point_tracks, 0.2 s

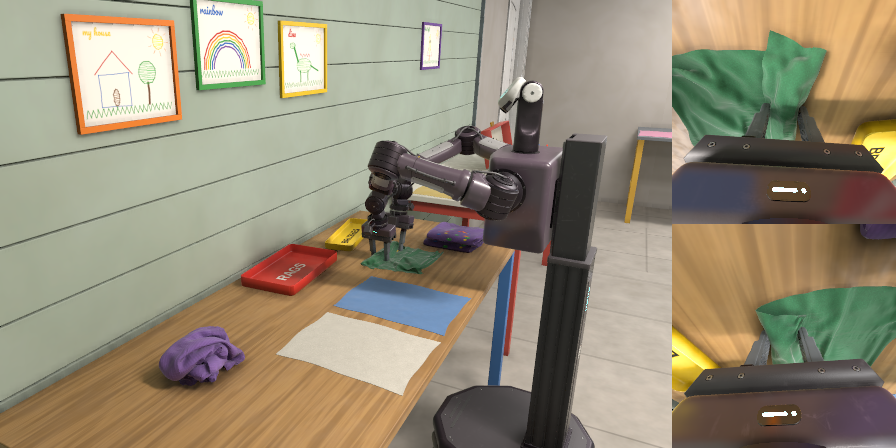R 214 82 1996, -10 98 15, 86 16 -49, 40. L 155 111 1904, 10 89 45, -86 -16 49, 40. Base. Camera 1486, 0 -95 -31
0: (397.2, 213.0, 1.979)
1: (385.9, 243.8, 2.011)
2: (400.9, 246.8, 1.981)
10: (377.3, 224.3, 1.850)
11: (371.7, 253.1, 1.919)
12: (387.1, 256.3, 1.890)
base: (0.000, 0.000, 0.000)

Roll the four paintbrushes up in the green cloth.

0: (396.6, 212.9, 1.980)
1: (385.3, 243.7, 2.013)
2: (400.3, 246.7, 1.983)
10: (376.8, 224.2, 1.851)
11: (371.4, 253.0, 1.920)
12: (386.4, 256.2, 1.891)
